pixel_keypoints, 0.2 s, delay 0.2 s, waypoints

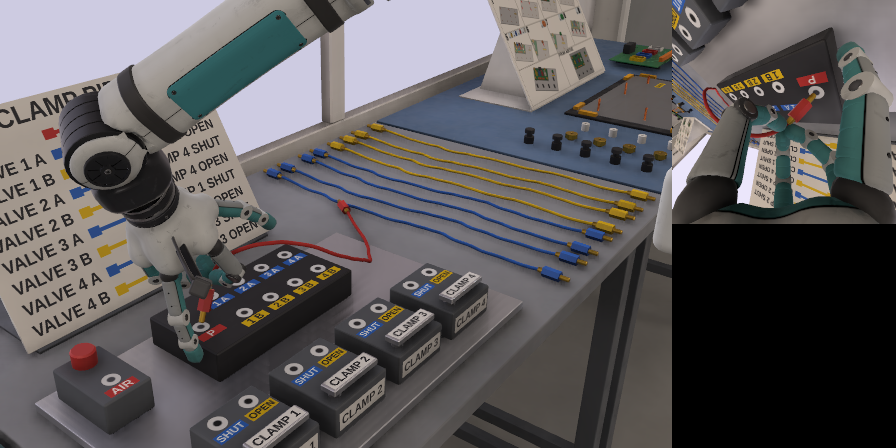R -144 63 892, 27 55 79, -87 -21 44, 2, tips 0 -9 134, 89 -29 145, 5 7 133, -6 6 134, -89 -29 145. Base. Camera 558, -1 -89 -45

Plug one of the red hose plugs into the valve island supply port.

R332503513382589512371585510t500506496i500500500m497495496r505496496l500500500 B500500500
